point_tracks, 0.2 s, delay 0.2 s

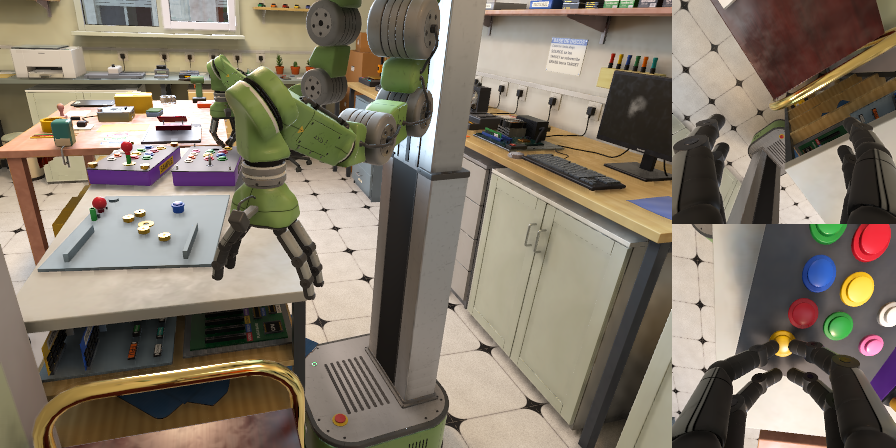R -398 -293 1641, -3 91 41, -90 15 -41, 9, tips 18 -12 146, 18 13 146, -18 11 145, -18 -10 145. L -103 78 685, -3 91 41, -95 -15 27, 126, tips 18 74 147, 18 -74 147, -18 -74 147, -18 74 147. Base. Camera 494, 3 -91 -41
0: (222.4, 108.1, 1.591)
1: (228.7, 141.5, 1.647)
2: (220.6, 142.1, 1.635)
3: (0.018, -0.012, 0.146)
4: (0.018, 0.013, 0.146)
5: (-0.018, 0.011, 0.145)
6: (-0.018, -0.010, 0.145)
10: (264.2, 200.3, 0.636)
11: (223.7, 265.8, 0.705)
12: (312.1, 283.8, 0.666)
13: (0.018, 0.074, 0.147)
14: (0.018, -0.074, 0.147)
15: (-0.018, -0.074, 0.147)
16: (-0.018, 0.074, 0.147)
base: (0.000, 0.000, 0.000)

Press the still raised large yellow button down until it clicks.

0: (223.0, 113.5, 1.598)
1: (228.0, 146.8, 1.651)
2: (222.5, 147.2, 1.643)
3: (0.018, -0.002, 0.142)
4: (0.018, -0.002, 0.139)
5: (-0.018, -0.003, 0.139)
6: (-0.018, 0.004, 0.139)
10: (264.8, 201.1, 0.635)
11: (224.1, 266.6, 0.704)
12: (312.8, 284.6, 0.665)
